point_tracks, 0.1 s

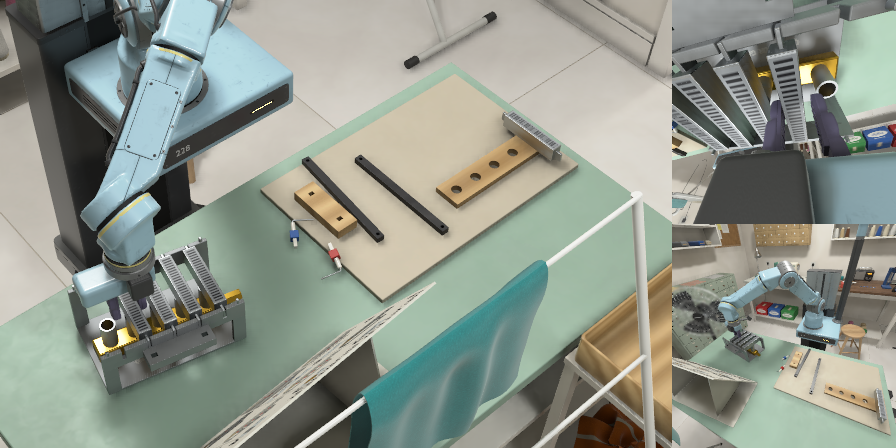R -282 110 1584, -3 65 76, -87 35 -34, 27. Camera 1369, 3 -66 -75
0: (126.2, 246.9, 1.494)
1: (151.4, 294.7, 1.592)
2: (120.3, 307.3, 1.577)

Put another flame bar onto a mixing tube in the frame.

0: (125.9, 245.4, 1.491)
1: (153.4, 292.5, 1.591)
2: (117.8, 306.9, 1.573)
